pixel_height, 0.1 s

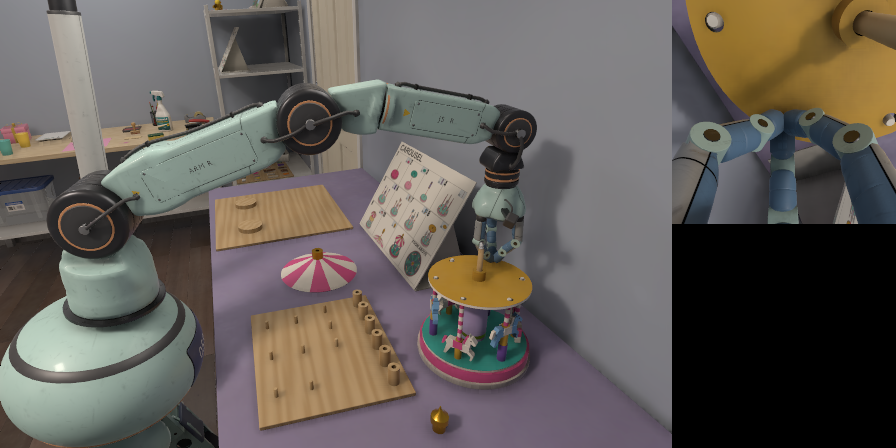R 288 433 750, 0 100 0, -80 0 60, 0, tips 0 -7 147, 6 3 146, -6 2 147. Base. Camera 616, -2 42 91, 100 5 0

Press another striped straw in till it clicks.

R492258172500500500500t500506497i492495495m508496495 B500500500
